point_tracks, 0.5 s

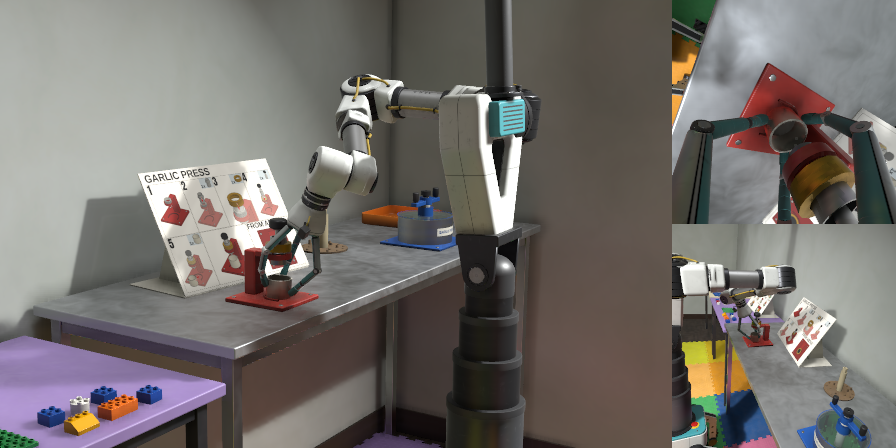R -120 130 2142, -37 85 39, -76 -51 40, 54, tips 0 -32 199, 29 18 199, -29 18 200. Base. Camera 551, 1 -98 -18
0: (299.1, 236.2, 2.096)
1: (292.3, 291.6, 2.127)
2: (267.4, 273.6, 2.157)
3: (0.000, -0.032, 0.199)
4: (0.029, 0.018, 0.199)
5: (-0.029, 0.018, 0.200)
base: (0.000, 0.000, 0.000)

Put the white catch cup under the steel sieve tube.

0: (300.2, 233.5, 2.093)
1: (295.2, 290.4, 2.122)
2: (266.6, 269.6, 2.156)
3: (0.000, -0.039, 0.199)
4: (0.035, 0.021, 0.200)
5: (-0.035, 0.021, 0.200)
